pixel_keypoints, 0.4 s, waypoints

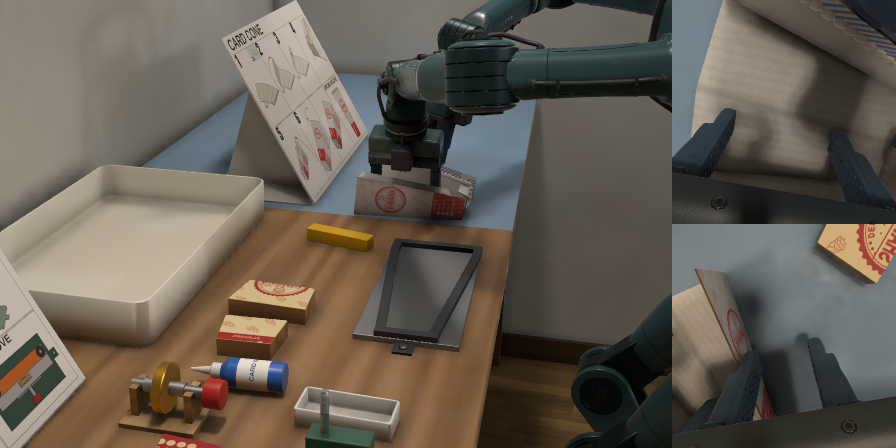R 166 -110 1575, -17 89 41, 52 -27 81, 41. L 113 -40 1495, 4 84 55, 97 11 -23, 80. Base. Camera 1317, 1 -93 -37

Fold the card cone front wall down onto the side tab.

R615301527595406525616395524 L569366501599469502538459501 B500500500
